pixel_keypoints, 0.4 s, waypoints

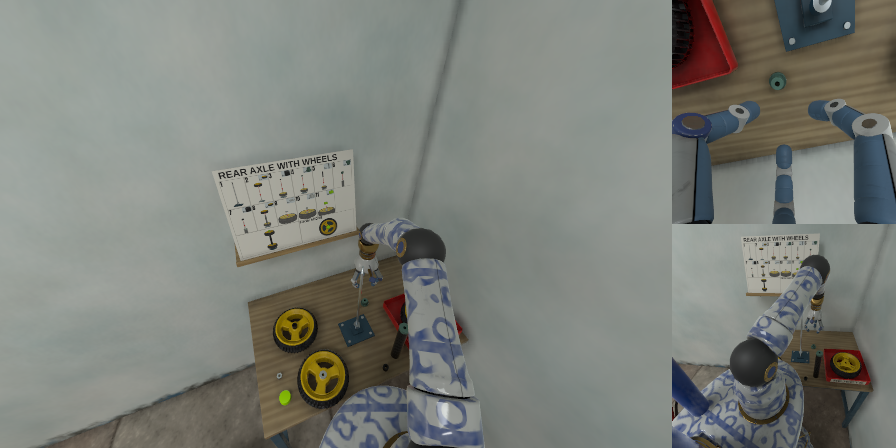R 116 230 970, 0 78 62, -92 -24 30, 54, tips 0 -35 146, 30 18 147, -30 18 146. Base. Camera 1573, 0 -78 -63

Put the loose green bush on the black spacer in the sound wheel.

R530580575537611571521602569t500501500i499499500m500500500 B500500500
